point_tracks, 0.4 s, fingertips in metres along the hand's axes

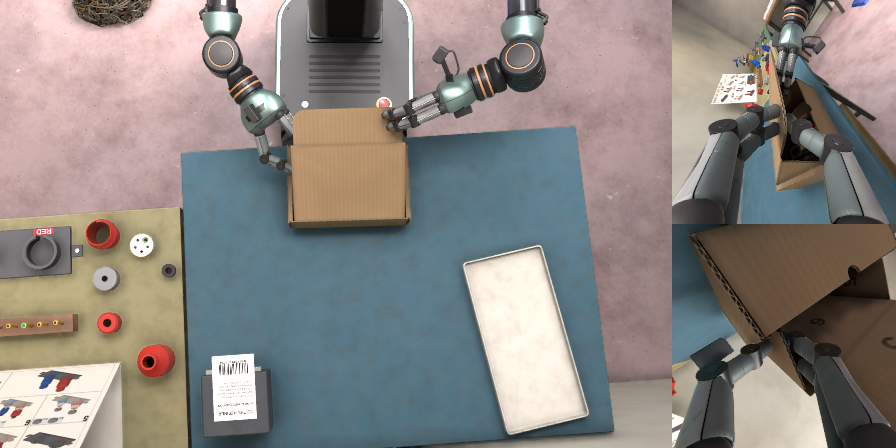R -70 -116 1237, 58 81 9, 75 -49 -43, 2, tips 0 -21 145, 12 -4 145, -12 0 146. L 101 -189 1179, -90 32 30, 16 -39 90, 0, tips 0 5 144, 12 -11 146, -12 -10 146. Base. Camera 2161, 0 -15 -99
0: (259.1, 107.8, 1.226)
1: (293.0, 164.0, 1.242)
2: (301.6, 157.8, 1.232)
3 thumb: (0.000, -0.021, 0.145)
4 index: (0.012, -0.004, 0.145)
5 middle: (-0.012, 0.000, 0.146)
10: (456.7, 90.9, 1.142)
11: (392.6, 115.2, 1.188)
12: (391.7, 118.0, 1.170)
13 thumb: (0.000, 0.005, 0.144)
14 index: (0.012, -0.011, 0.146)
15 middle: (-0.012, -0.010, 0.146)
base: (0.000, 0.000, 0.000)

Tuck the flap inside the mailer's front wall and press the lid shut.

0: (259.1, 108.1, 1.229)
1: (293.4, 163.9, 1.245)
2: (301.3, 158.1, 1.236)
3 thumb: (0.000, -0.016, 0.144)
4 index: (0.012, -0.009, 0.142)
5 middle: (-0.012, -0.010, 0.141)
10: (456.2, 90.9, 1.147)
11: (392.7, 115.5, 1.193)
12: (391.4, 117.7, 1.174)
13 thumb: (0.000, -0.013, 0.134)
14 index: (0.012, 0.003, 0.140)
15 middle: (-0.012, 0.006, 0.139)
